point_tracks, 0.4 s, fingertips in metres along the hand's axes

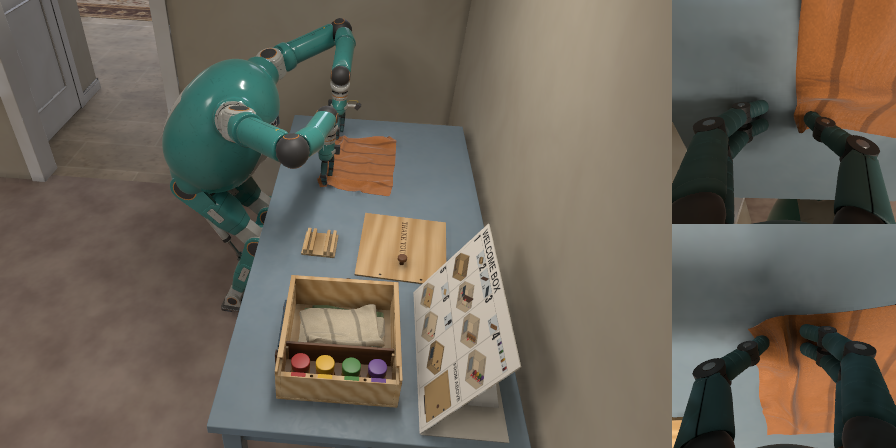R -35 -162 1892, -3 77 64, 15 -62 77, 33, tips 0 -25 145, 12 25 146, -12 26 146. L 9 -364 2137, -3 76 65, -13 64 -76, 39, tips 0 31 146, 12 -25 147, -12 -25 147. Base. Camera 1090, 4 -77 -63
0: (325.5, 146.7, 1.816)
1: (323.6, 180.7, 1.872)
2: (326.1, 172.1, 1.913)
3 thumb: (0.000, -0.025, 0.145)
4 index: (0.012, 0.025, 0.146)
5 middle: (-0.012, 0.026, 0.146)
10: (338.4, 103.0, 2.059)
11: (336.2, 134.4, 2.115)
12: (338.1, 126.7, 2.160)
13 thumb: (0.000, 0.031, 0.146)
14 index: (0.012, -0.025, 0.147)
15 middle: (-0.012, -0.025, 0.147)
base: (0.000, 0.000, 0.000)

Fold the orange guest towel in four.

0: (325.2, 148.4, 1.815)
1: (322.9, 183.1, 1.868)
2: (325.9, 173.2, 1.915)
3 thumb: (0.000, -0.031, 0.146)
4 index: (0.012, 0.028, 0.147)
5 middle: (-0.012, 0.029, 0.146)
10: (338.5, 103.2, 2.062)
11: (336.1, 134.9, 2.116)
12: (338.3, 126.3, 2.165)
13 thumb: (0.000, 0.034, 0.147)
14 index: (0.012, -0.028, 0.147)
15 middle: (-0.012, -0.028, 0.147)
